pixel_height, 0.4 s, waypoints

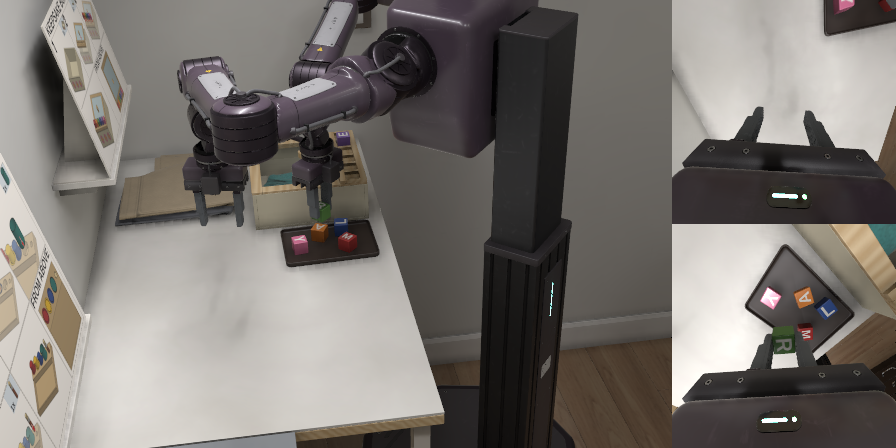R -81 980 1665, 0 100 0, 61 0 79, 29. L -260 899 1503, 0 100 0, 99 0 -12, 58. Base. Camera 1096, -3 52 85, 100 5 0

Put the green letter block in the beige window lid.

R323185148500448500471 L221218197
